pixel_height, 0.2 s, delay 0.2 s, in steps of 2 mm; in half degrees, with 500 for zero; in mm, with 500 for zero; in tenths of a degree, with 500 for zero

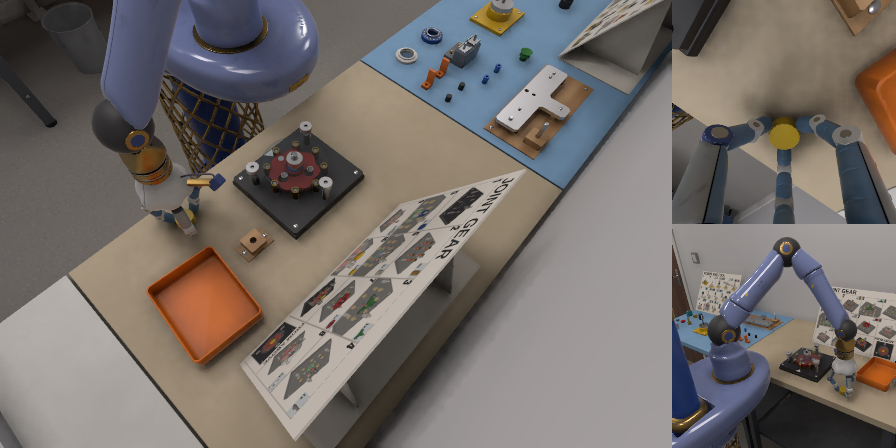R -269 650 361, 1 100 1, -47 1 -88, 33, tips 0 -24 147, 21 12 147, -22 13 147. Base. Camera 1517, 3 88 47, 100 -3 0

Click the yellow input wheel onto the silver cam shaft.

R184216434500500500482t500512495i485491493m515491493 B500500500
